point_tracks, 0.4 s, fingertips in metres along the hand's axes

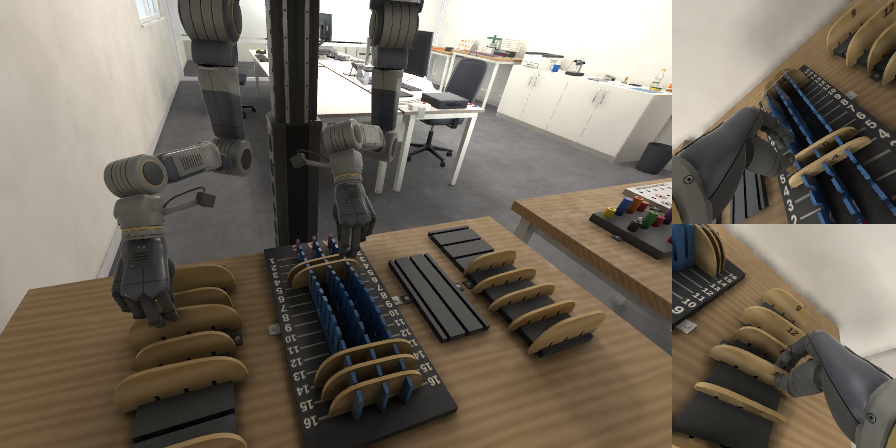R -292 154 528, -6 83 55, 29 54 -79, 2, tips 15 38 124, 24 55 126, 7 56 125, -10 40 65, -21 39 59. L 17 52 658, -7 85 52, -27 -52 81, 14, tips 15 -33 124, 23 -62 126, 6 -61 125, -10 -40 59, -22 -41 54. Base. Camera 517, 6 -81 -58
0: (147.8, 258.9, 0.461)
1: (168.5, 306.8, 0.537)
2: (166.6, 316.6, 0.519)
3 thumb: (0.015, 0.038, 0.124)
4 index: (0.024, 0.055, 0.126)
5 middle: (0.007, 0.056, 0.125)
6 ring: (-0.010, 0.040, 0.065)
7 little: (-0.021, 0.039, 0.059)
10: (347.9, 197.2, 0.596)
11: (340.7, 242.4, 0.672)
12: (345.2, 251.4, 0.645)
13 thumb: (0.015, -0.033, 0.124)
14 index: (0.023, -0.062, 0.126)
15 middle: (0.006, -0.061, 0.125)
16 ring: (-0.010, -0.040, 0.059)
17 little: (-0.022, -0.041, 0.054)
base: (0.000, 0.000, 0.000)

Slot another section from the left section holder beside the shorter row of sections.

0: (146.1, 230.5, 0.434)
1: (168.0, 285.6, 0.508)
2: (166.2, 294.3, 0.493)
3 thumb: (0.017, 0.056, 0.117)
4 index: (0.022, 0.045, 0.122)
5 middle: (0.006, 0.048, 0.122)
6 ring: (-0.010, 0.040, 0.060)
7 little: (-0.020, 0.040, 0.056)
10: (390.0, 191.2, 0.593)
11: (377.9, 237.1, 0.669)
12: (384.2, 246.1, 0.641)
13 thumb: (0.015, -0.032, 0.124)
15 middle: (0.006, -0.062, 0.125)
16 ring: (-0.010, -0.041, 0.065)
17 little: (-0.021, -0.039, 0.059)
